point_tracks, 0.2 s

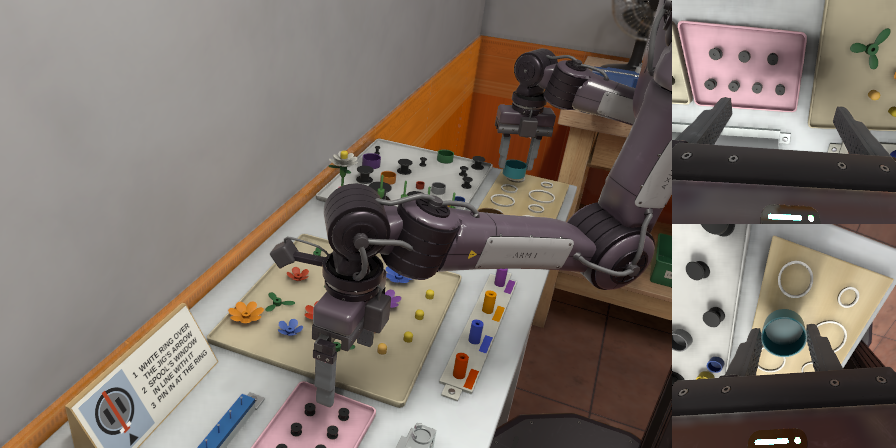R 387 -132 1414, -5 86 51, 100 8 -3, 47. L 13 176 826, -4 86 51, 43 -44 79, 110. Base. Camera 662, 5 -86 -51
0: (526.1, 108.7, 1.353)
1: (499.3, 160.5, 1.415)
2: (530.7, 162.8, 1.413)
10: (350.8, 285.8, 0.765)
11: (365.8, 333.5, 0.877)
12: (322.6, 397.1, 0.775)
base: (0.000, 0.000, 0.000)

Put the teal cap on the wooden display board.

0: (545.7, 116.2, 1.334)
1: (518.6, 168.4, 1.396)
2: (548.7, 170.7, 1.394)
10: (351.0, 285.7, 0.765)
11: (365.9, 333.4, 0.877)
12: (322.6, 397.0, 0.775)
